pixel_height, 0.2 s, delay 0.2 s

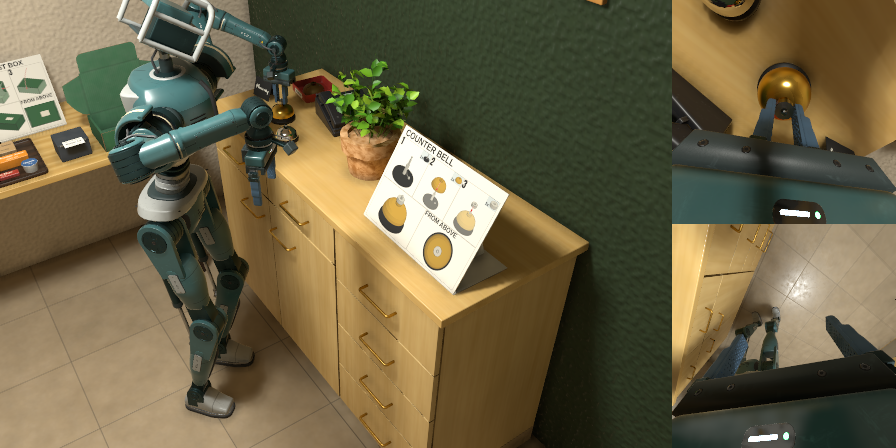R -202 943 1375, 0 100 0, -20 0 -98, 110. L -232 1144 2239, 0 100 -1, -88 1 48, 24. Base. Camera 1223, -2 61 79, 100 3 0

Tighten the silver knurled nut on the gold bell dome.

R264186281 L280099078500594498476 B500500500
